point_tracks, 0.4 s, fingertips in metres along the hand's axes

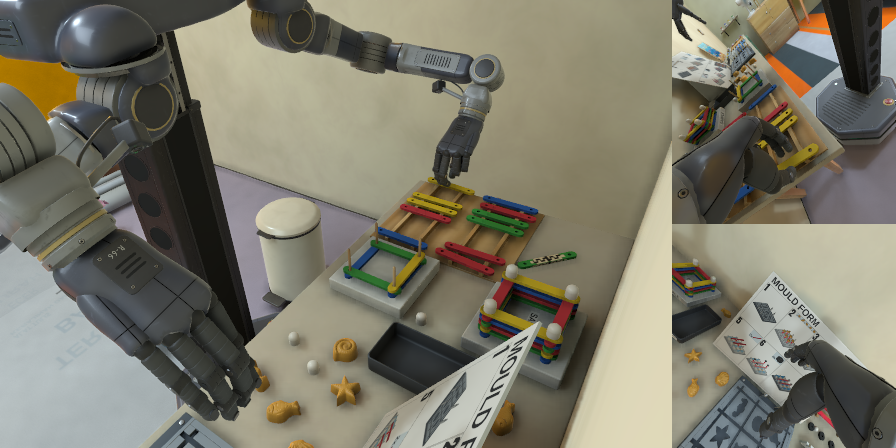R -128 123 434, 7 81 58, 90 20 -38, 96, tips 15 -12 123, 21 106 124, 4 106 125, -13 107 122, -28 104 102. L 257 -108 1109, 6 81 58, 64 -48 60, 20, tips 15 -29 124, 24 -64 126, 6 -64 125, -10 -41 66, -22 -39 59. Base. Camera 1397, -7 -81 -58
0: (153.4, 257.2, 0.364)
1: (143.2, 341.1, 0.456)
2: (245.4, 381.3, 0.412)
3 thumb: (0.015, -0.012, 0.123)
4 index: (0.021, 0.106, 0.124)
5 middle: (0.004, 0.106, 0.125)
6 ring: (-0.013, 0.107, 0.122)
7 little: (-0.028, 0.104, 0.102)
10: (451.3, 127.3, 1.039)
11: (451.6, 172.2, 1.121)
12: (442.9, 179.6, 1.097)
13 thumb: (0.015, -0.029, 0.124)
14 index: (0.024, -0.064, 0.126)
15 middle: (0.006, -0.064, 0.125)
16 ring: (-0.010, -0.041, 0.066)
17 little: (-0.022, -0.039, 0.059)
base: (0.000, 0.000, 0.000)

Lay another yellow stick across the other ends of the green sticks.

0: (153.2, 257.5, 0.364)
1: (143.2, 341.4, 0.456)
2: (245.4, 381.6, 0.412)
10: (450.9, 133.5, 1.047)
11: (451.3, 177.4, 1.130)
12: (442.6, 185.0, 1.105)
15 middle: (0.006, -0.065, 0.125)
